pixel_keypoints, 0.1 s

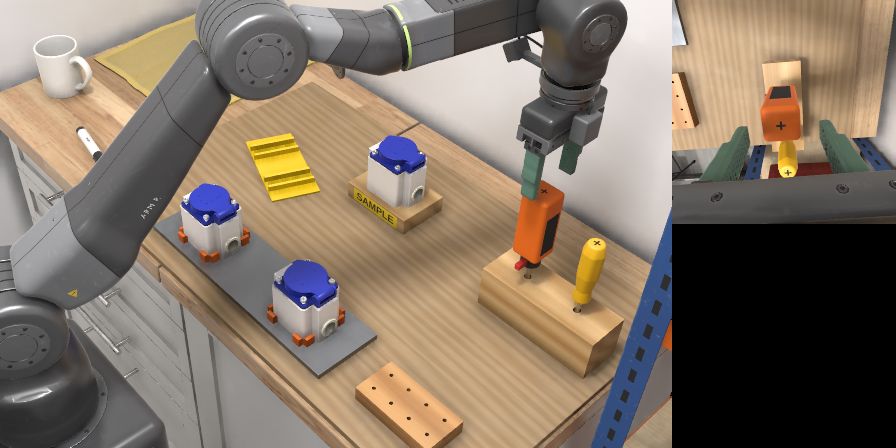R 272 -61 1161, -1 75 67, 74 -44 51, 68. Base. Camera 991, 1 -74 -67

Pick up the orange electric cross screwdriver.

R727310500689449500732406500 B500500500
